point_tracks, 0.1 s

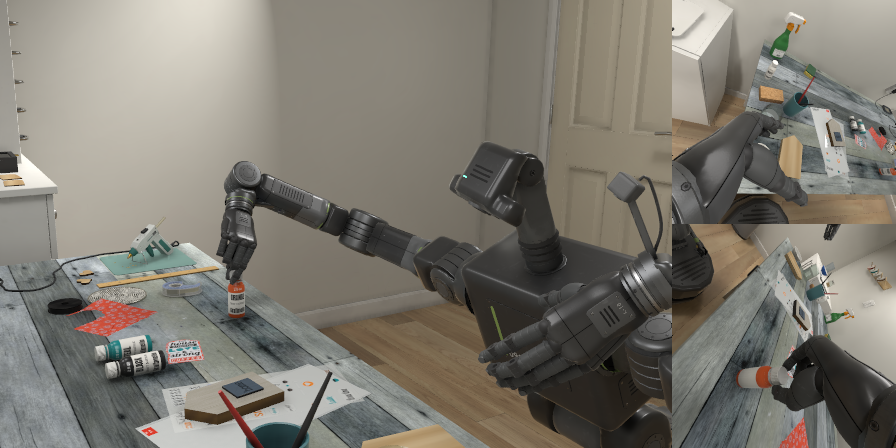R -220 110 1509, -33 94 4, 38 18 -91, 8, tips 15 29 124, 15 61 126, 6 44 70, -10 40 62, -22 40 57. L 214 122 828, -43 27 86, 68 -52 51, 96, tips 15 12 123, 21 -106 124, 4 -106 125, -13 -107 122, -28 -104 102. Camera 1304, 1 -97 -23
0: (249.7, 221.7, 1.504)
1: (229.4, 273.4, 1.522)
2: (232.8, 276.7, 1.497)
3: (0.015, 0.029, 0.124)
4: (0.015, 0.061, 0.126)
5: (0.006, 0.044, 0.070)
6: (-0.010, 0.040, 0.062)
7: (-0.022, 0.040, 0.057)
10: (595.8, 311.1, 0.725)
11: (545.5, 299.5, 0.858)
12: (490.3, 359.3, 0.799)
13: (0.015, 0.012, 0.123)
14: (0.021, -0.106, 0.124)
15: (0.004, -0.106, 0.125)
16: (-0.013, -0.107, 0.122)
17: (-0.028, -0.104, 0.102)

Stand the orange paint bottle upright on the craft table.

0: (250.0, 222.0, 1.505)
1: (229.9, 274.2, 1.519)
2: (232.3, 276.4, 1.501)
3: (0.016, 0.032, 0.124)
4: (0.015, 0.058, 0.125)
5: (0.006, 0.043, 0.071)
7: (-0.021, 0.040, 0.057)
10: (596.0, 310.6, 0.725)
11: (545.7, 299.1, 0.858)
12: (490.5, 358.8, 0.799)
